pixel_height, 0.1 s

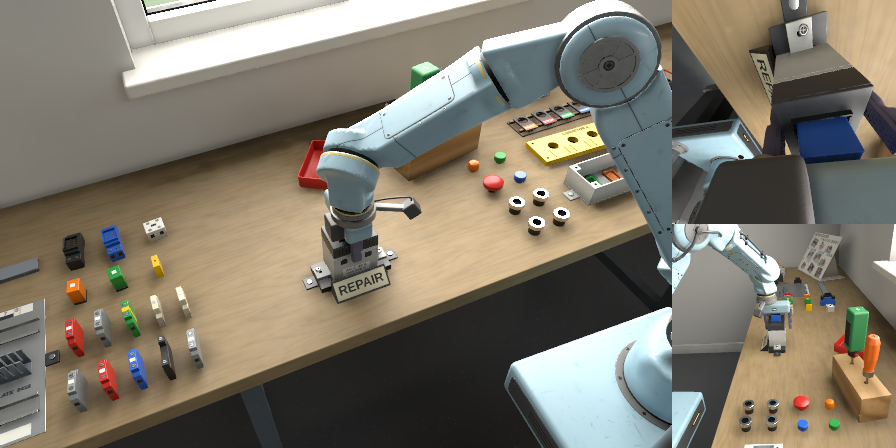R -6 652 571, 0 100 1, -36 -1 93, 71. Base. Camera 727, -4 71 70, 100 6 0

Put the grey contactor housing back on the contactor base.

R354250082500500500500 B500500500
